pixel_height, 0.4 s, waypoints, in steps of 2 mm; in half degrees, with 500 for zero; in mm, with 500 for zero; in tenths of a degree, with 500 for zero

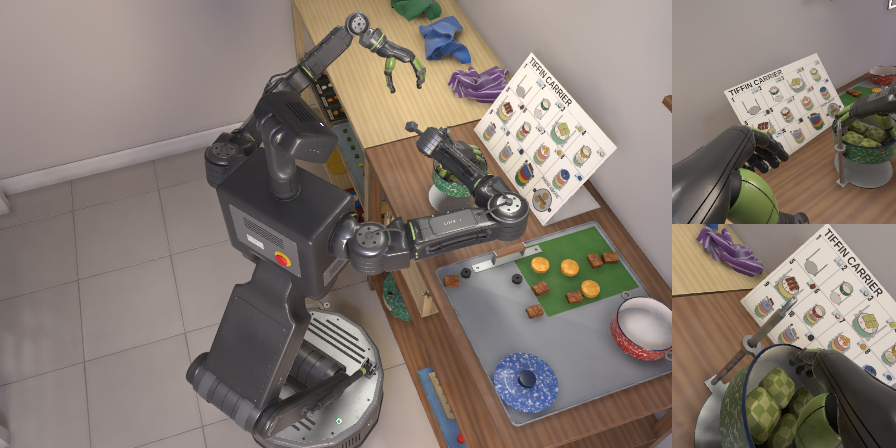R 290 1348 1202, 7 100 -1, 79 -5 61, 96, tips 13 -10 121, 21 116 118, 4 112 120, -12 116 116, -27 111 97. L 158 1219 1417, 18 89 -42, -98 19 -2, 60, tips 15 -9 125, 21 -85 125, 4 -84 125, -12 -85 122, -27 -87 109. Base. Camera 2286, -3 80 60, 100 4 0

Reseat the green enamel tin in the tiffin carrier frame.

R453176456500500499500t502487495i500502499m500506498r500502499l499504497 L405085534t500500500i500500500m500500500r500500500l500500500 B500500500
